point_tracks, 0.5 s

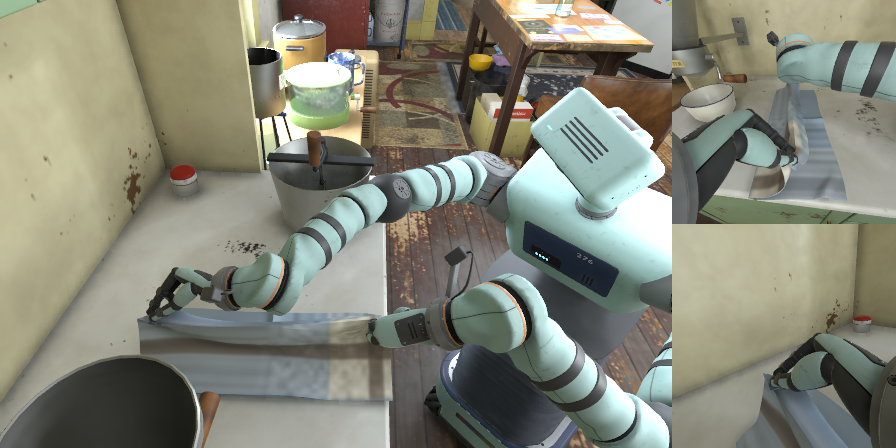R -277 135 642, -74 67 4, -54 -64 54, 0, tips 13 34 106, 14 45 106, 5 38 54. L 62 150 627, -21 18 96, 92 -29 25, 0, tips 11 -33 106, 14 -44 106, 5 -38 54. Camera 625, 1 -76 -65
0: (211.4, 259.2, 0.637)
1: (156.1, 316.1, 0.636)
2: (152.1, 306.2, 0.647)
3: (0.013, 0.034, 0.106)
4: (0.014, 0.045, 0.106)
5: (0.005, 0.038, 0.054)
10: (406.2, 328.0, 0.512)
11: (382.5, 320.9, 0.630)
12: (370.6, 325.7, 0.625)
13: (0.011, -0.033, 0.106)
14: (0.014, -0.044, 0.106)
15: (0.005, -0.038, 0.054)

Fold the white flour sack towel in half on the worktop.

0: (216.1, 258.7, 0.680)
1: (172.4, 307.3, 0.707)
2: (170.3, 297.8, 0.719)
3: (0.013, 0.045, 0.102)
4: (0.016, 0.033, 0.102)
10: (392.9, 309.4, 0.587)
11: (376.9, 309.9, 0.704)
12: (366.1, 314.7, 0.699)
13: (0.014, -0.046, 0.101)
14: (0.016, -0.032, 0.102)
15: (0.005, -0.037, 0.053)
